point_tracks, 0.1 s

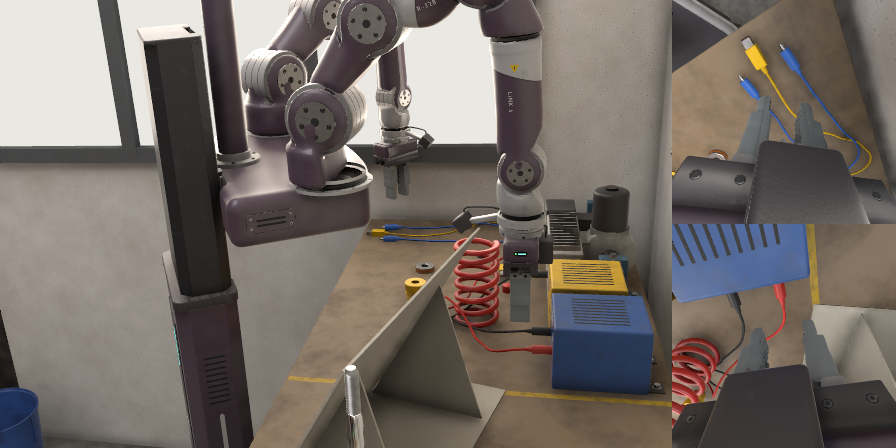R 281 126 1177, 7 94 35, -23 35 -91, 38. L 143 -76 1797, 7 94 34, 79 -26 56, 28. Base. Camera 1450, -7 -94 -35
0: (520.2, 232.5, 1.136)
1: (519.4, 297.4, 1.204)
2: (518.8, 314.4, 1.151)
10: (394.4, 140.4, 1.756)
11: (404.0, 188.1, 1.810)
12: (388.7, 193.0, 1.784)
base: (0.000, 0.000, 0.000)

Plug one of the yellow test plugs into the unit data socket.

10: (393.4, 141.5, 1.765)
11: (398.9, 188.2, 1.827)
12: (391.2, 194.4, 1.787)
